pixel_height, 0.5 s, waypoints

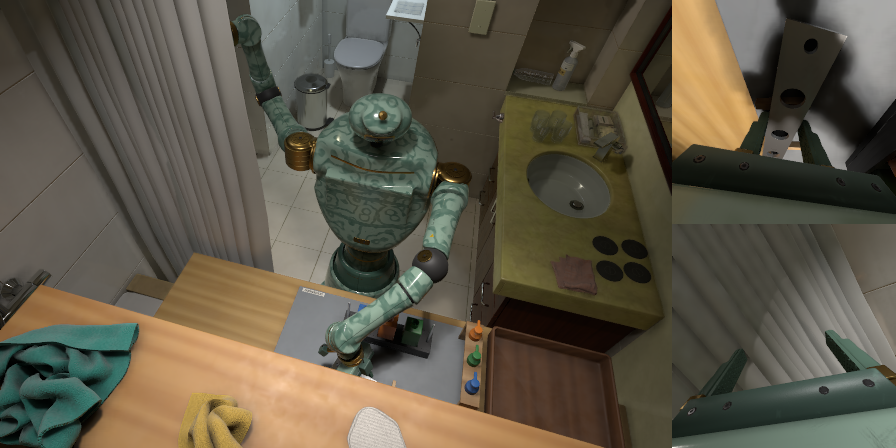R -401 539 1093, -70 -14 -70, -70 35 63, 110. L 103 1176 412, 32 93 -21, 54 1 84, 41. Base. Camera 1213, 1 76 65, 100 -2 0

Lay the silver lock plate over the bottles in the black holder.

R183042674 L371348185500493500492 B500500500
